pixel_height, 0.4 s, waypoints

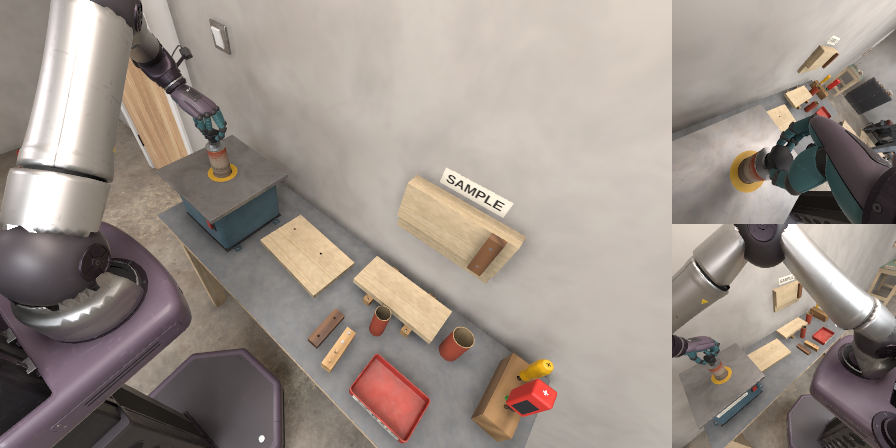R -322 526 762, 0 100 0, 95 1 -32, 32, tips 16 24 124, 24 71 125, 6 71 125, -10 40 64, -21 39 58. Base. Camera 876, 5 76 64, 100 -7 0

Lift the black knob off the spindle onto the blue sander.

R211132350500383500485t501525492i498485496m500488496r500500496l501501497 B500500500
